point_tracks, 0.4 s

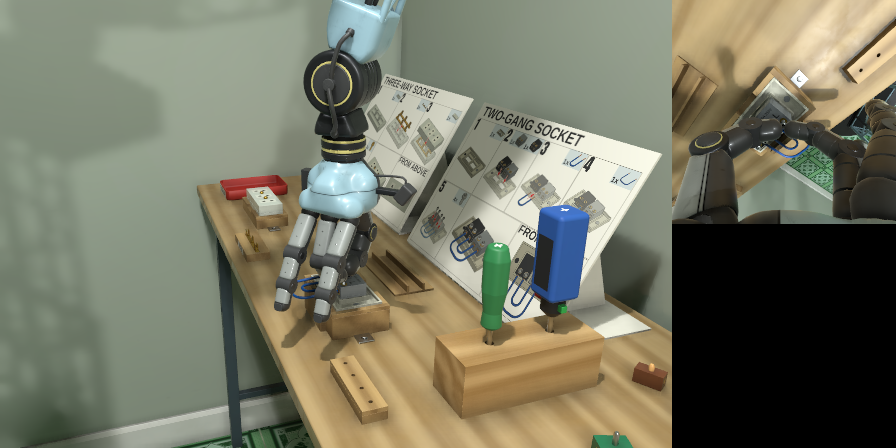R 11 75 889, 1 94 35, -51 31 -80, 2, tips 0 -14 158, 30 108 169, 0 10 160, -30 109 169. Camera 459, 0 -94 -35
0: (342.6, 195.8, 0.846)
1: (346.4, 272.6, 0.897)
2: (339.0, 278.2, 0.880)
3: (0.000, -0.014, 0.158)
4: (0.030, 0.108, 0.169)
5: (0.000, 0.010, 0.160)
6: (-0.030, 0.109, 0.169)

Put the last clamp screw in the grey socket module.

0: (342.7, 195.8, 0.846)
1: (347.0, 272.1, 0.899)
2: (338.4, 278.6, 0.879)
3: (0.000, -0.016, 0.158)
5: (0.000, 0.013, 0.160)
